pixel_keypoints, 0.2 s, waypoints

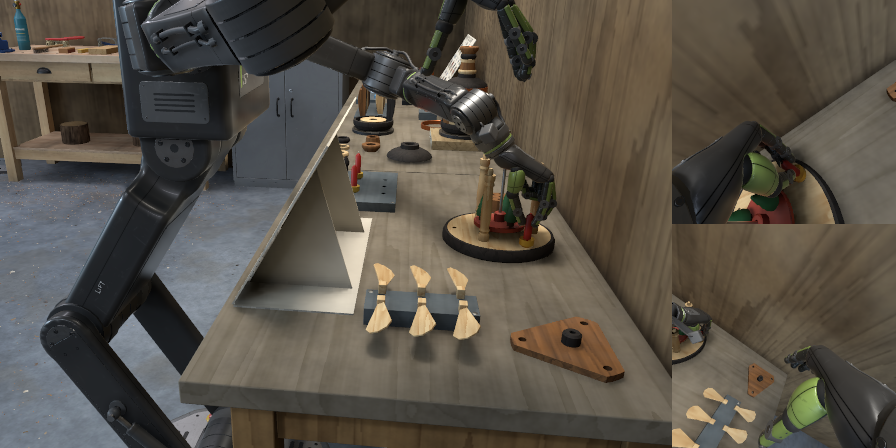R 178 -201 767, -1 93 36, 99 5 -11, 96, tips 15 -12 123, 21 106 124, 4 106 125, -13 107 122, -28 104 102. L 356 -10 1096, 4 96 27, -99 -1 16, 7, tips 15 -35 124, 24 -55 126, 6 -58 125, -10 -40 63, -21 -39 57. Base. Camera 464, 1 -93 -36

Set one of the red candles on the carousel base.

R646128500591265500682268500 L693395501684492500696492501t501496499i499503499m500501499r500500501l500500500 B500500500
